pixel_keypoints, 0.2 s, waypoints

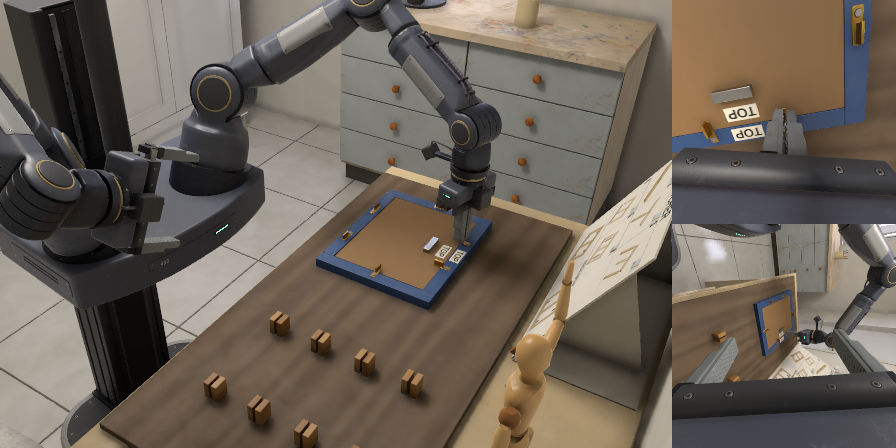R -214 -33 931, 47 -3 88, 25 -95 -17, 110. L 237 18 1299, -1 82 57, 74 -38 55, 2. Base. Camera 794, 1 -83 -56

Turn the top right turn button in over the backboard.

R276461500331530500353393501 L629432497626507503618522492 B500501500
